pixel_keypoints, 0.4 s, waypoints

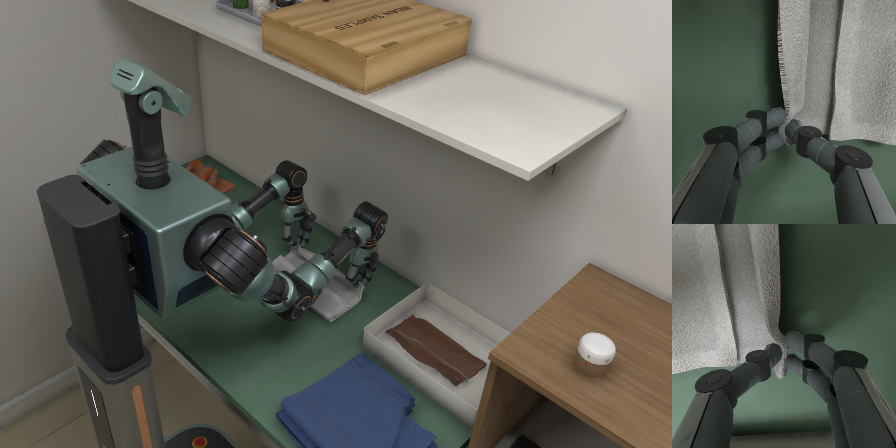R 65 162 1834, -10 76 65, 71 -40 58, 0, tips 0 -10 146, 12 8 148, -12 7 148. L -116 59 1969, 5 85 52, -71 40 -58, 0, tips 0 9 146, 12 -6 148, -12 -6 147. Base. Camera 1243, 4 -81 -58

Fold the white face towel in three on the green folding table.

R524537487515585489520580489t500520490i500482492m500484492 L452474492455527491460523491t500481490i500516492m500514493 B500500500
